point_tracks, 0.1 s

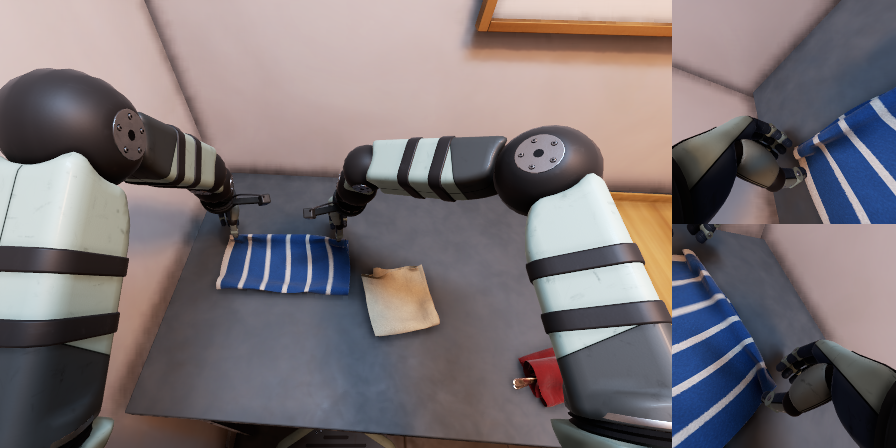R 1 16 715, -3 79 61, -18 -60 78, 31, tips 13 18 104, 17 61 105, 3 61 106, -10 61 102. L -233 7 724, -2 79 62, 30 59 -75, 31, tips 13 -18 105, 18 -61 106, 3 -61 105, -11 -61 102. Base. Head 0 53. Camera 652, 0 -61 -80
0: (337.2, 184.0, 0.642)
1: (337.7, 237.0, 0.696)
2: (333.6, 223.2, 0.735)
3: (0.013, 0.018, 0.104)
4: (0.017, 0.061, 0.105)
5: (0.003, 0.061, 0.106)
6: (-0.010, 0.061, 0.102)
10: (223.0, 180.7, 0.650)
11: (234.3, 233.0, 0.705)
12: (232.9, 219.8, 0.743)
13: (0.013, -0.018, 0.105)
14: (0.018, -0.061, 0.106)
15: (0.003, -0.061, 0.105)
16: (-0.011, -0.061, 0.102)
base: (0.000, 0.000, 0.000)
head: (-0.001, 0.918)

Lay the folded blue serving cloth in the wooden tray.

0: (335.6, 207.3, 0.605)
1: (336.8, 258.0, 0.669)
2: (332.6, 241.0, 0.706)
3: (0.012, 0.017, 0.104)
4: (0.017, 0.061, 0.106)
10: (213.9, 202.1, 0.614)
11: (228.7, 252.1, 0.679)
12: (227.1, 236.0, 0.714)
13: (0.013, -0.017, 0.104)
14: (0.018, -0.062, 0.105)
15: (0.003, -0.062, 0.105)
